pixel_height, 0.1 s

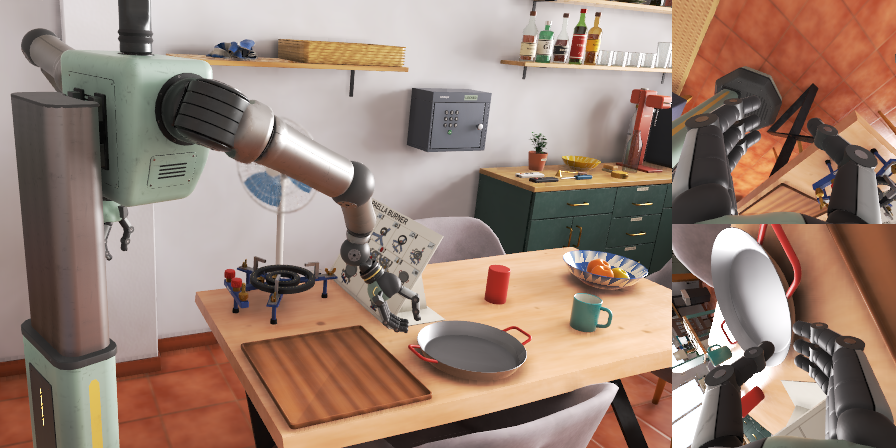R 236 708 1489, 66 74 -10, -73 67 12, 22, tips 0 -20 144, 23 19 147, 0 19 147, -23 19 147. L -578 606 1620, 1 100 1, 49 -1 87, 55, tips 0 37 145, 23 -35 146, 0 -36 147, -23 -35 146. Base. Camera 789, 2 29 96, 100 -6 0

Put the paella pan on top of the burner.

R410325066500500500501t500500500i500500501m500500501r500500501 L113248183500500500499t500500501i500500500r500500500 B500500500
